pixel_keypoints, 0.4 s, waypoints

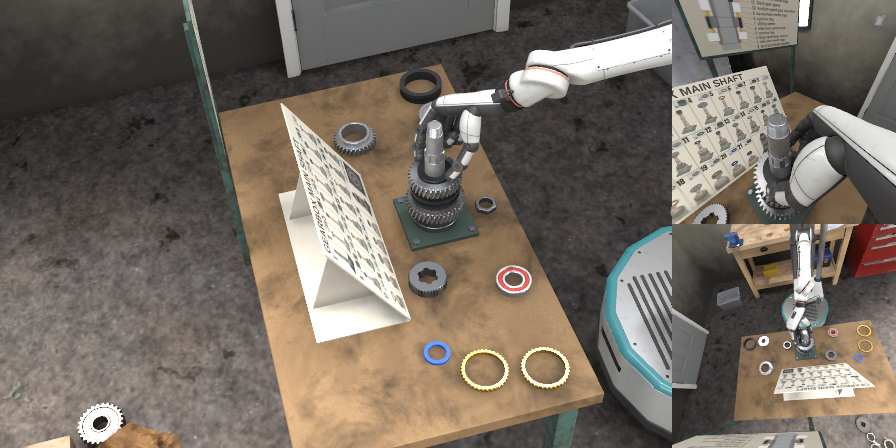R 204 -126 1872, -34 86 38, -69 -50 52, 39, tips 21 24 176, 21 109 178, 9 62 105, -14 57 94, -30 55 84. Camera 1510, -9 -66 -75

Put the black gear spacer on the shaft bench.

R621328500607415501589399499t500509500i500491500m500500500r500500499l500500500
